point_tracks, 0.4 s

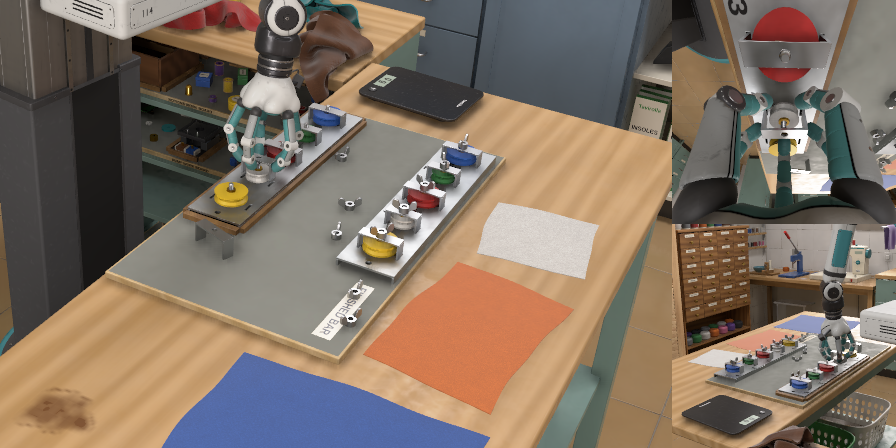R -128 -115 1928, -16 92 36, 20 38 -90, 54, tips 0 -35 147, 33 -11 146, 21 29 146, -20 28 146, -33 -10 146. Camera 997, 7 -85 -53
0: (270.5, 89.0, 1.885)
1: (258.0, 149.2, 1.961)
2: (263.9, 163.4, 1.894)
3: (0.000, -0.035, 0.147)
4: (0.033, -0.011, 0.146)
5: (0.021, 0.029, 0.146)
6: (-0.020, 0.028, 0.146)
7: (-0.033, -0.010, 0.146)

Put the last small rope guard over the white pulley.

0: (270.3, 89.9, 1.886)
1: (258.4, 151.3, 1.955)
2: (262.4, 162.7, 1.902)
4: (0.033, -0.011, 0.147)
5: (0.005, 0.016, 0.139)
7: (-0.017, 0.000, 0.139)
